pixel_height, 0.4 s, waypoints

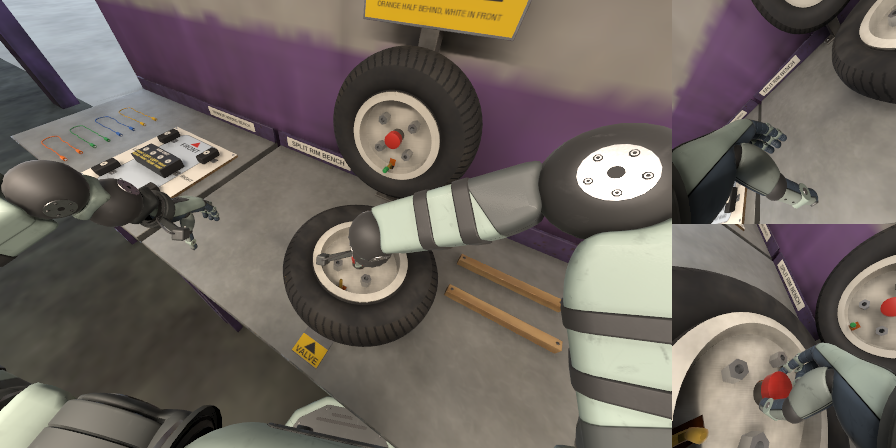R 54 513 337, 1 100 0, 7 0 100, 23, tips 13 14 104, 13 62 106, 5 37 55, -8 36 48. L -294 437 354, -1 100 0, -22 -1 -98, 70, tips 13 2 105, 18 -81 105, 3 -81 105, -10 -81 102. Base. Camera 635, 0 76 65, 100 0 0

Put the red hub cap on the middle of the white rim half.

R357254122500500500501t500499500i500501500m500500499r500500499 L203229198500500500499t500500500i500501501m500501500 B500500500
